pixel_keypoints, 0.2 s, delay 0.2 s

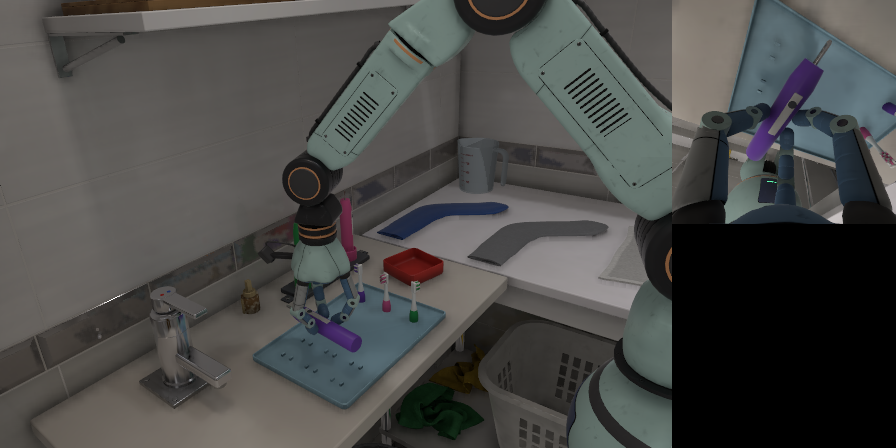R -19 158 881, 6 92 40, 70 -32 64, 25, tips 0 -26 146, 13 12 143, -13 12 143. Base. Camera 573, -6 -92 -39

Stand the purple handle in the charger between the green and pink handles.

R493524535485629522498622512t500513495i495493497m504493497 B500500500
